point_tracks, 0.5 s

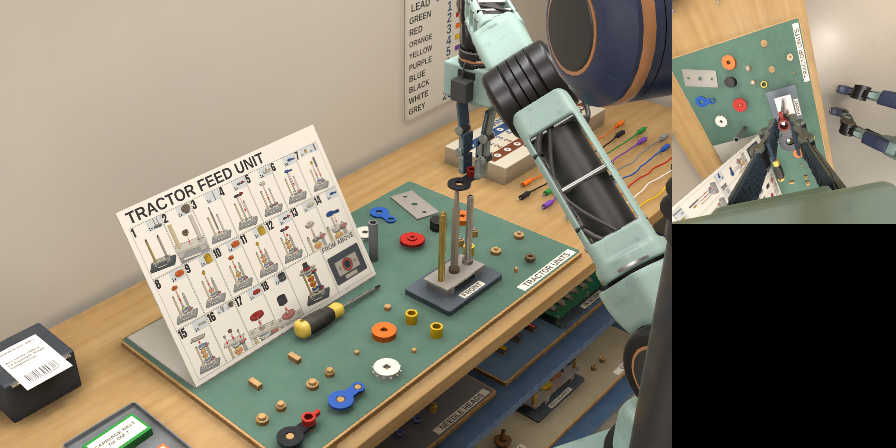R 234 -103 1507, 4 86 51, 71 34 -62, 20. Base. Camera 1748, -4 -86 -52
0: (475.6, 96.7, 1.445)
1: (463.0, 158.9, 1.519)
2: (481.9, 165.8, 1.494)
base: (0.000, 0.000, 0.000)

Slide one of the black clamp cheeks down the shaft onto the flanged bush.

0: (472.2, 118.5, 1.464)
1: (465.6, 180.1, 1.533)
2: (474.8, 183.8, 1.520)
